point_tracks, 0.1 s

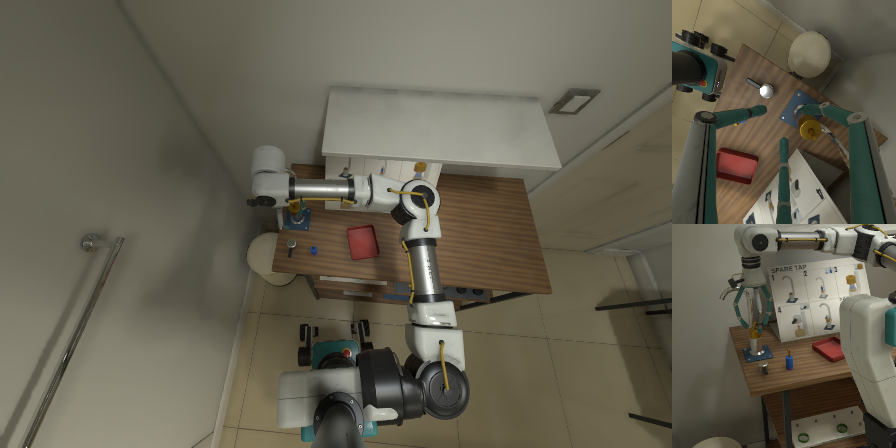R -164 -22 890, 0 41 91, 6 -91 41, 60, tips 0 -36 199, 31 18 199, -32 18 200. Camera 947, 0 -41 -91
0: (281.0, 199.5, 0.780)
1: (286.1, 227.2, 0.873)
2: (289.1, 206.6, 0.906)
3: (0.000, -0.036, 0.199)
4: (0.031, 0.018, 0.199)
5: (-0.032, 0.018, 0.200)

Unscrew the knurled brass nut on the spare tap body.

0: (282.2, 192.9, 0.786)
1: (284.8, 220.6, 0.880)
2: (292.2, 200.9, 0.911)
3: (0.000, -0.037, 0.199)
5: (-0.032, 0.018, 0.199)
